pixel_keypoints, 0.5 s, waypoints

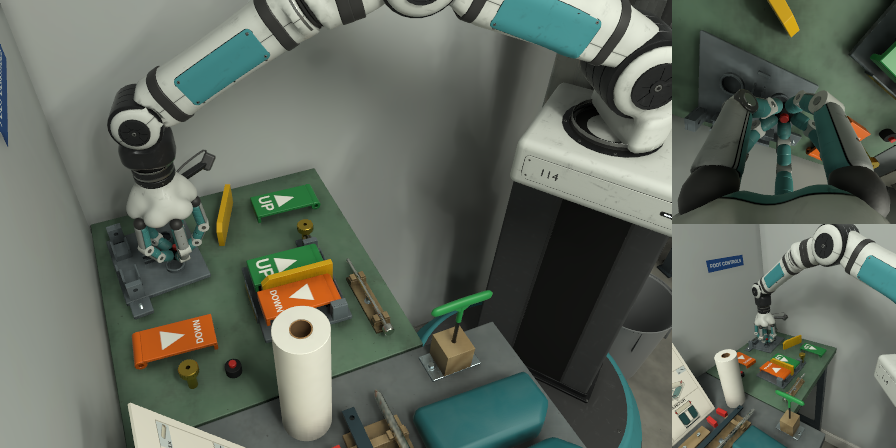R -261 39 977, 2 73 69, -3 69 -72, 16, tips 0 -16 144, 16 -5 144, 10 13 144, -9 13 145, -15 -5 144. Base. Camera 754, 0 -73 -69

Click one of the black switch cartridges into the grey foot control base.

R322459506340527507334554503t500526480i465513470m477471469r521468467l534510469 B500500500
